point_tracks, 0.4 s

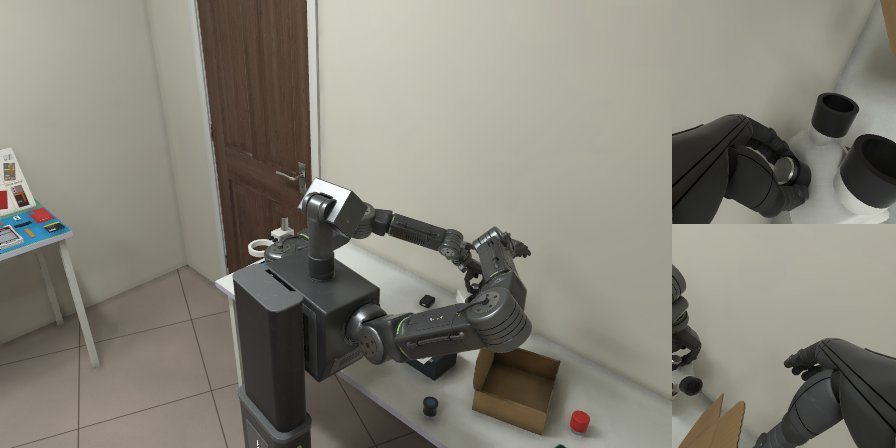R 458 109 1431, 23 71 67, 62 -64 46, 81, tips 13 -10 103, 18 89 104, 3 90 105, -11 90 102, -24 88 86. L 453 209 1756, 0 88 47, -97 12 -22, 24, tips 16 -21 104, 20 -59 106, 5 -57 105, -9 -36 47, -18 -36 43. Base. Camera 1156, 0 -88 -47
0: (506.0, 232.5, 1.351)
1: (497.6, 276.7, 1.408)
2: (515.6, 251.4, 1.454)
3: (0.013, -0.010, 0.103)
4: (0.018, 0.089, 0.104)
5: (0.003, 0.090, 0.105)
6: (-0.011, 0.090, 0.102)
7: (-0.024, 0.088, 0.086)
10: (477.9, 255.5, 1.700)
11: (467.2, 287.8, 1.751)
12: (479.6, 285.8, 1.761)
13: (0.016, -0.021, 0.104)
14: (0.020, -0.059, 0.106)
15: (0.005, -0.057, 0.105)
16: (-0.009, -0.036, 0.047)
17: (-0.018, -0.036, 0.043)
base: (0.000, 0.000, 0.000)

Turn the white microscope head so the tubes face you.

0: (505.9, 232.4, 1.351)
1: (497.5, 276.6, 1.408)
2: (515.5, 251.3, 1.455)
10: (479.8, 255.7, 1.699)
11: (470.7, 286.8, 1.756)
12: (479.8, 287.3, 1.754)
13: (0.011, -0.045, 0.095)
14: (0.018, -0.044, 0.101)
15: (0.005, -0.046, 0.101)
16: (-0.009, -0.036, 0.046)
